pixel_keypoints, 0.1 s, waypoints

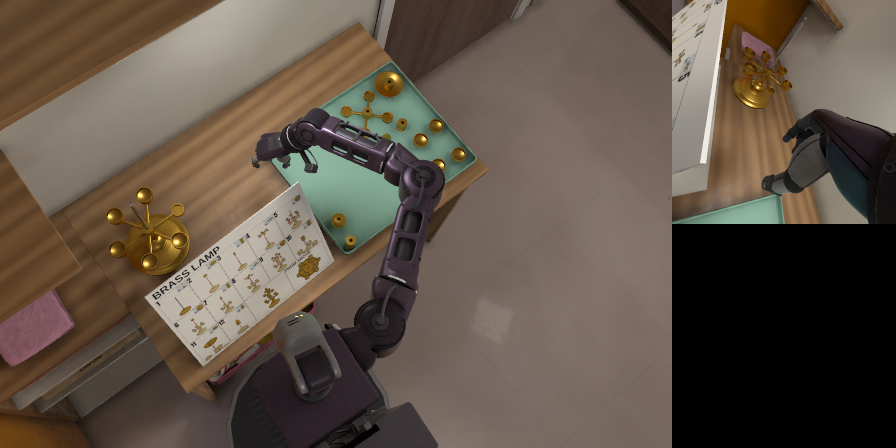R -153 -139 1588, -7 32 95, -100 0 -7, 34, tips 12 7 104, 12 72 105, 5 36 62, -8 34 55, -18 32 50. Base. Camera 1688, 6 -31 -95

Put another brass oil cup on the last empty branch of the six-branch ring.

R451361503464398502439391504t500500500i500500500m500500500r500500499l501500499 B500500499
